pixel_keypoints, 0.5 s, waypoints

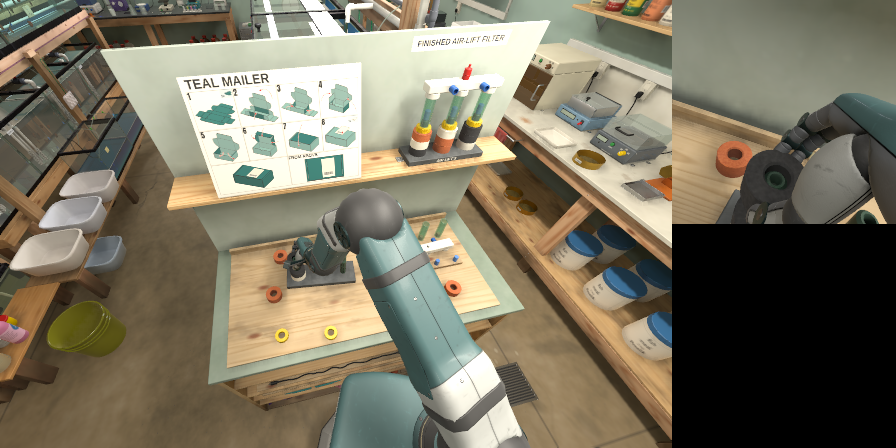R -141 120 924, -43 55 72, -6 -81 58, 47, tips 16 16 124, 21 78 125, 4 78 125. Base. Head 14 49. Camera 1808, 0 -65 -76

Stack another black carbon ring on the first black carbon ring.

R472535537460569539461550529t503535490i499476494m500488497
